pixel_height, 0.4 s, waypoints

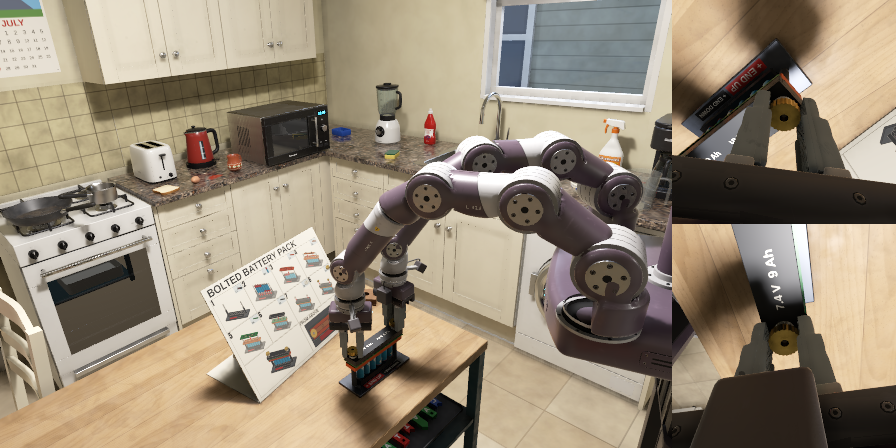R 110 721 1013, 1 100 0, -69 1 72, 25. L 1 720 908, 0 100 0, -99 0 11, 25. Base. Camera 831, -2 40 92, 100 5 0

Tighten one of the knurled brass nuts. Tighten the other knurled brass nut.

R393321110501598500494 L351349111501598499494 B500500500
